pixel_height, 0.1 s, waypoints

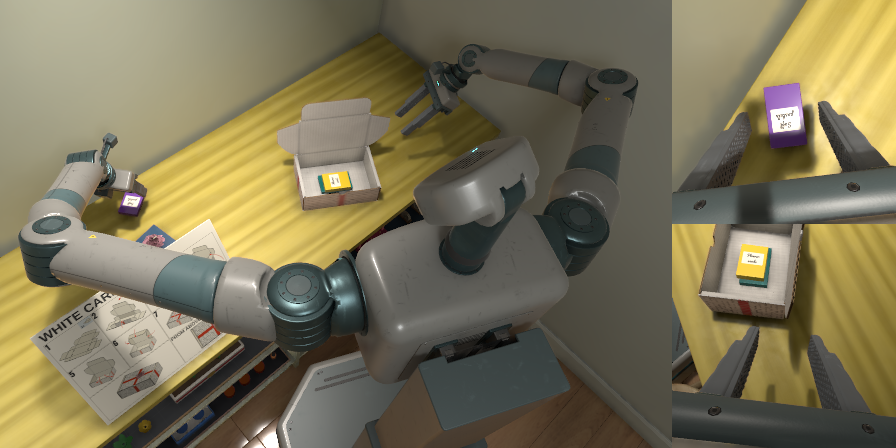R 290 1204 1030, -56 82 -13, -19 3 98, 56. L -445 1292 822, 5 92 39, 99 0 -13, 77. Base. Camera 1367, 7 86 50, 100 -8 0

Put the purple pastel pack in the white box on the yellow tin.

R403121163501500500500 L130196029 B500500500
